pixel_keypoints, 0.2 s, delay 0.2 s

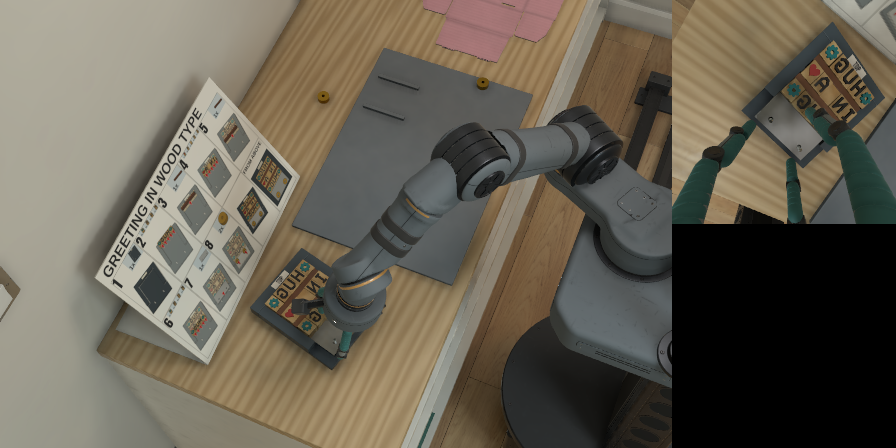R 16 182 1720, -8 37 93, -78 -60 17, 87. Base. Camera 1644, -6 -47 -88

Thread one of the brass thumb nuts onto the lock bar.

R514621499531676499486624499 B500500500
